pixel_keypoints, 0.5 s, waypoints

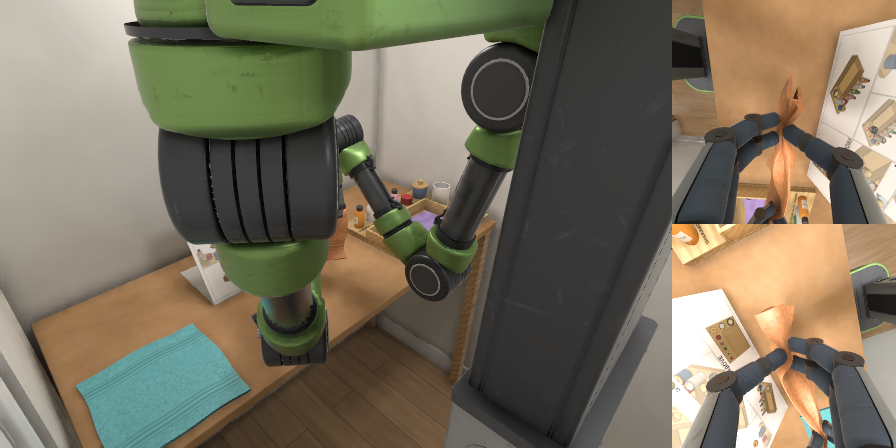R -16 -25 1029, 2 87 49, 45 43 -78, 0, tips 0 -5 141, 12 12 145, -12 11 145. L -126 29 938, 1 87 50, -69 -35 63, 2, tips 0 7 142, 12 -13 146, -12 -11 145. Base. Camera 677, -2 -87 -50

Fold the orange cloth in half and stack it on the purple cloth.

R491418500t500516491i500485493m500483492 L441447500443515498447519502t500483491i500518492m500517492 B500500500
